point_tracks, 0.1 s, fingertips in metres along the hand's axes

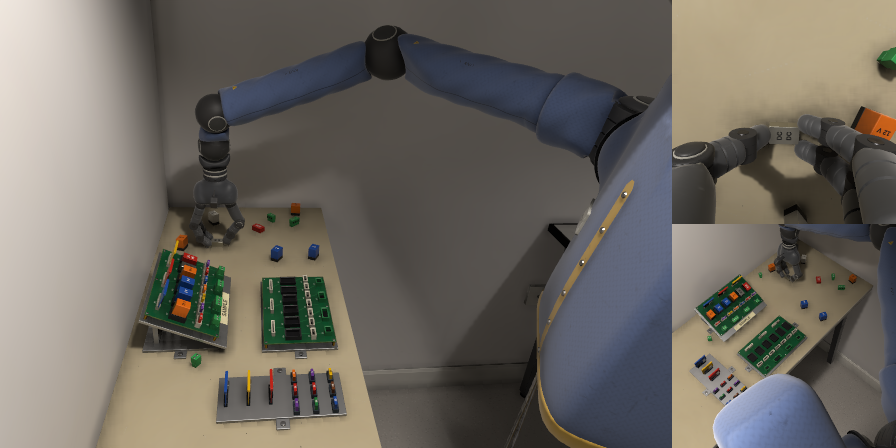R -321 37 1416, -8 88 47, -99 -3 -11, 26, tips 0 -26 176, 15 24 178, -15 23 178. Base. Camera 748, 7 -88 -47
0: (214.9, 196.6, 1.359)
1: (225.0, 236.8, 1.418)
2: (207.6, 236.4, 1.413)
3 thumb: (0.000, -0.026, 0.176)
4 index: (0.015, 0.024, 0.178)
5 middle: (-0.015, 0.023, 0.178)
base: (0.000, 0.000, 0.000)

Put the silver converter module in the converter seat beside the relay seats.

0: (214.8, 193.3, 1.355)
1: (222.1, 233.7, 1.414)
2: (210.2, 233.4, 1.410)
3 thumb: (0.000, -0.019, 0.173)
4 index: (0.015, 0.019, 0.177)
5 middle: (-0.015, 0.018, 0.177)
